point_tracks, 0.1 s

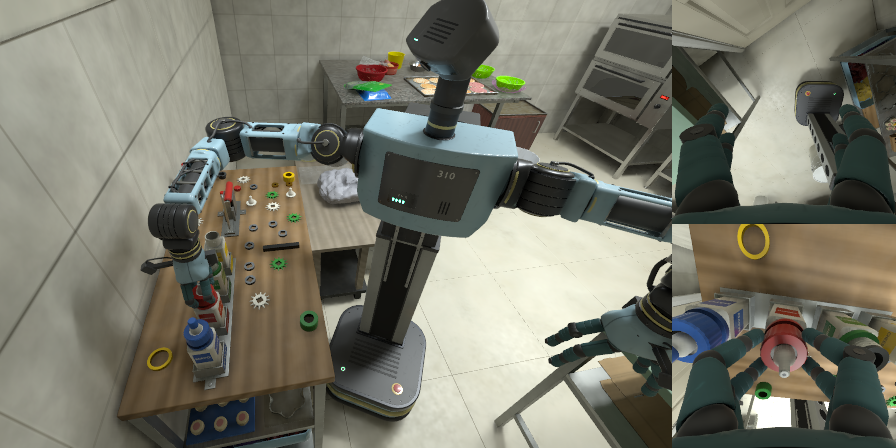R -314 160 723, -5 75 66, -33 -63 70, 38, tips 18 -28 130, 19 26 131, -19 27 131, -19 -26 130. L 434 230 506, -4 74 67, -94 -25 22, 112, tips 19 66 131, 19 -66 131, -19 -66 131, -19 66 131. Base. Camera 1628, 5 -75 -66
0: (188.0, 256.3, 0.643)
1: (202.1, 300.8, 0.702)
2: (201.5, 281.3, 0.743)
3: (0.018, -0.028, 0.130)
4: (0.019, 0.026, 0.131)
5: (-0.019, 0.027, 0.131)
6: (-0.019, -0.026, 0.130)
10: (651.5, 324.5, 0.426)
11: (554.4, 349.1, 0.520)
12: (644.7, 377.0, 0.491)
13: (0.019, 0.066, 0.131)
14: (0.019, -0.066, 0.131)
15: (-0.019, -0.066, 0.131)
16: (-0.019, 0.066, 0.131)
base: (0.000, 0.000, 0.000)

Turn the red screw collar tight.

0: (187.8, 255.4, 0.641)
1: (201.9, 301.0, 0.699)
2: (201.4, 280.0, 0.742)
3: (0.018, -0.030, 0.130)
4: (0.019, 0.028, 0.131)
5: (-0.019, 0.029, 0.131)
6: (-0.019, -0.028, 0.130)
10: (651.5, 324.4, 0.426)
11: (554.4, 349.0, 0.520)
12: (644.7, 376.9, 0.492)
base: (0.000, 0.000, 0.001)
